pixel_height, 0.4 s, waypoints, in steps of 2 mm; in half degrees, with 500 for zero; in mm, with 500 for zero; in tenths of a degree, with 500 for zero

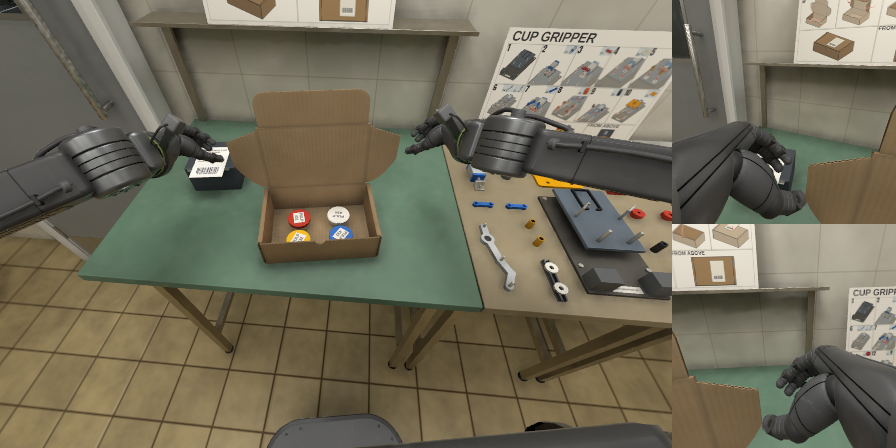R 151 316 464, -58 71 41, 44 -14 88, 31, tips 13 18 105, 18 61 106, 4 61 105, -11 62 102, -23 64 92. L -231 317 438, 52 71 48, 56 14 -82, 30, tips 13 -18 105, 18 -61 106, 3 -61 105, -11 -62 103, -23 -64 92. Base. Camera 1358, 0 77 63, 100 0 0

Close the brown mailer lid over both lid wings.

R403143516510474519500t500500500i500500500m500500500r500501500l500501500 L223151515512525483501t500500500m500501500r500500500l500500500 B500500500
